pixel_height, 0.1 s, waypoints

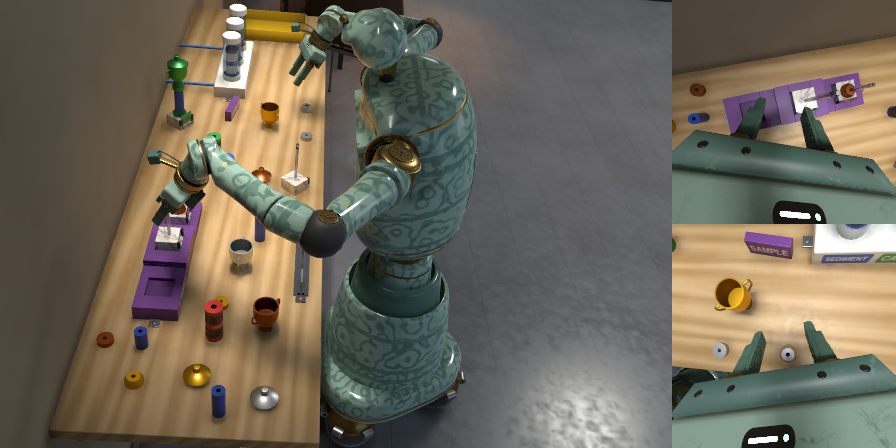R -26 1142 2101, -49 86 -13, -26 0 97, 54. L -282 1055 1288, -46 87 20, 40 1 92, 50. Base. Camera 1259, 6 63 77, 100 -9 0

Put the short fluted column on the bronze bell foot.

R295076117500499499500 L156244164500476500500 B500500500
